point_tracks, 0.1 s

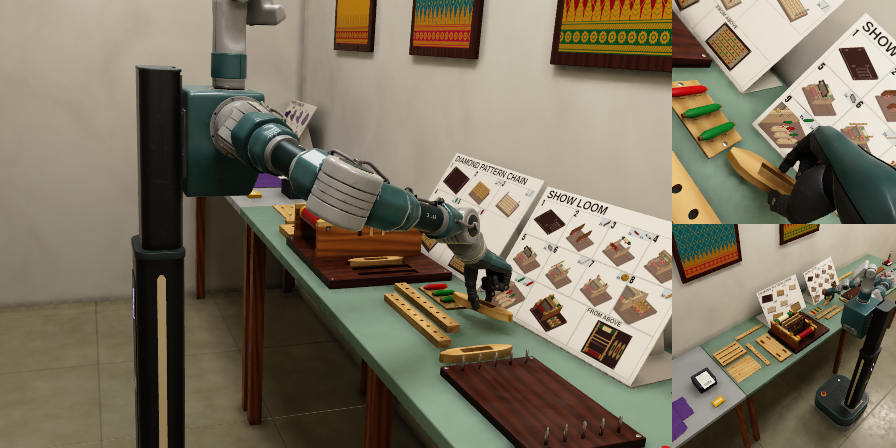R 304 159 1434, 4 95 32, 77 -24 60, 13, tips 15 27 124, 15 65 125, 7 44 68, -10 40 60, -21 40 55. Base. Camera 1348, 5 -97 -25
0: (482.9, 245.5, 1.395)
1: (476.3, 302.0, 1.424)
2: (486.4, 297.2, 1.444)
3: (0.015, 0.027, 0.124)
4: (0.015, 0.065, 0.125)
5: (0.007, 0.044, 0.068)
6: (-0.010, 0.040, 0.060)
7: (-0.021, 0.040, 0.055)
base: (0.000, 0.000, 0.000)

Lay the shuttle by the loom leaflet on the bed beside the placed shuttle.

0: (469.1, 236.7, 1.426)
1: (464.7, 291.2, 1.459)
2: (469.6, 288.0, 1.473)
3: (0.016, 0.036, 0.122)
4: (0.017, 0.057, 0.123)
5: (0.007, 0.044, 0.066)
6: (-0.010, 0.040, 0.058)
7: (-0.021, 0.039, 0.054)
